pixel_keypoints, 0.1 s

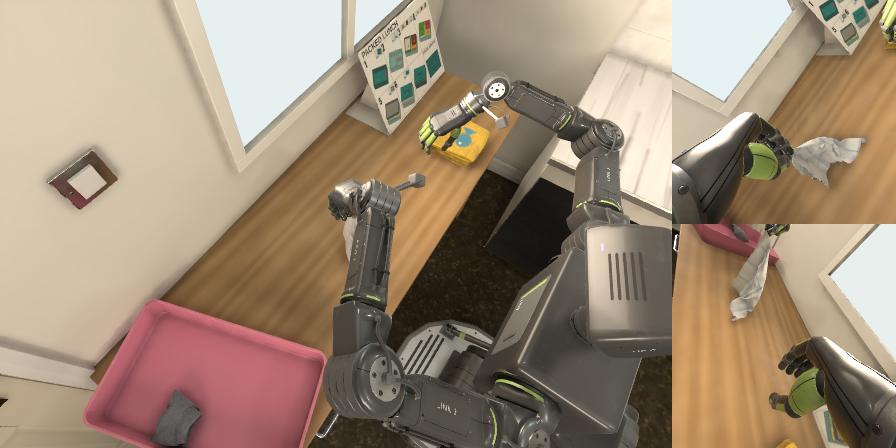R 295 -222 1077, -8 51 86, -97 16 -19, 37, tips 15 21 125, 21 73 126, 4 73 126, -12 73 121, -28 75 109. L 44 -26 863, 3 51 86, 47 75 -46, 0, tips 14 -45 123, 21 -54 125, 4 -52 124, -12 -48 122, -28 -50 109. Base. Camera 980, -1 -49 -87

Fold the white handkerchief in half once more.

R613340500608384501589388499t500500500i500500500m500500500r500500500l501500499 L505446523509495520504486520t502492497i499507498m500502499r500500500l500500500 B500500500
